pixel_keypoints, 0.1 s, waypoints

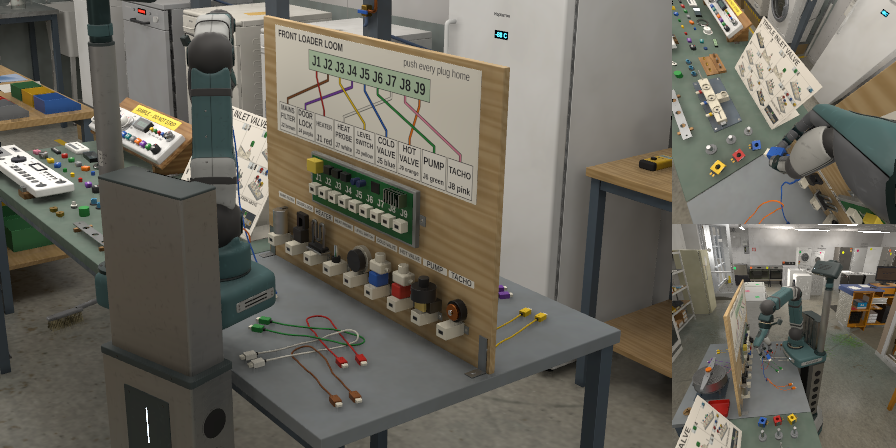R -311 -283 2556, -35 92 15, 44 2 90, 4, tips 16 35 124, 15 62 125, 7 45 63. Base. Camera 995, -1 -94 -33

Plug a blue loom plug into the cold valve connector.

R394240489372305497376305494t502516494i503483494m500500500 B500500500
